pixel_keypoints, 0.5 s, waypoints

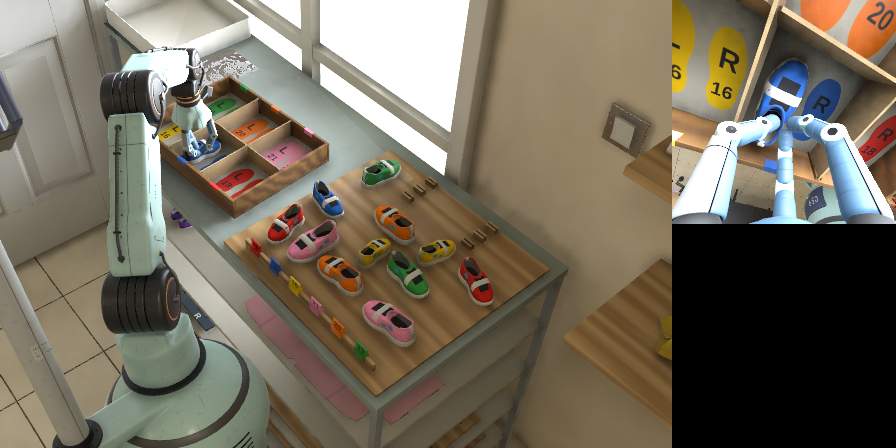R -346 -189 1967, 3 70 72, 63 54 -55, 9, tips 0 -14 146, 9 7 146, -9 7 146. Base. Camera 2144, 1 -70 -71

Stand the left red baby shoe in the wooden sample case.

R354320493357372494365384492t500500500i502500501m498500501 B500500500
